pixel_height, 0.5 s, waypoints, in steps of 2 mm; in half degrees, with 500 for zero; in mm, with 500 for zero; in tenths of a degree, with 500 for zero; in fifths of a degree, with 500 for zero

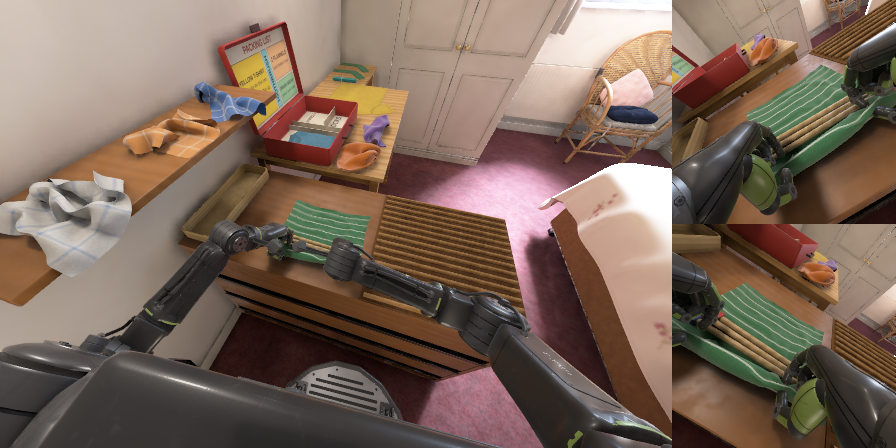R -8 599 347, -17 98 2, 26 3 97, 2, tips 18 34 107, 19 56 108, 6 45 63, -10 43 56, -22 42 51. L -157 596 392, 17 98 -2, -36 4 -93, 8, tips 17 -30 107, 18 -63 108, 6 -44 74, -10 -40 63, -21 -39 59. Base. Head 12 50. Camera 1314, 0 77 64, 100 0 0

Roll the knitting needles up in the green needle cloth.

R332262357500500500499t500505498i500495497m500500500r500500500l500499500 L285249361518500493511t499507500i499492500m500500500r500500503l500500500 B500500500 E499500
